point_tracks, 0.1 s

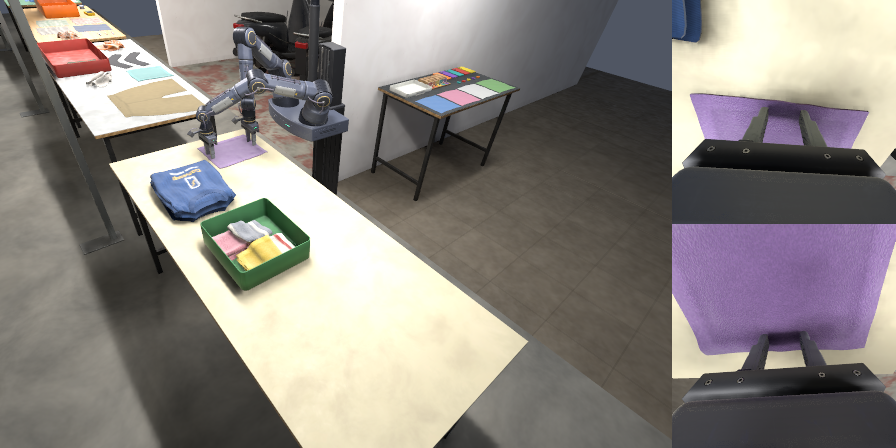R -483 -470 2095, -7 76 65, -69 -51 52, 45. L -667 -370 1951, -7 76 64, -68 -51 53, 44. Base. Camera 1045, 8 -76 -64
0: (248.6, 120.7, 2.017)
1: (253.5, 142.7, 2.078)
2: (247.1, 138.3, 2.111)
10: (205.9, 132.5, 1.874)
11: (206.4, 150.8, 1.968)
12: (212.4, 155.8, 1.934)
base: (0.000, 0.000, 0.000)

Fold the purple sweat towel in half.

0: (248.5, 121.7, 2.020)
1: (253.4, 143.6, 2.081)
2: (247.0, 139.2, 2.115)
10: (206.1, 133.5, 1.878)
11: (206.5, 151.8, 1.972)
12: (212.6, 156.8, 1.938)
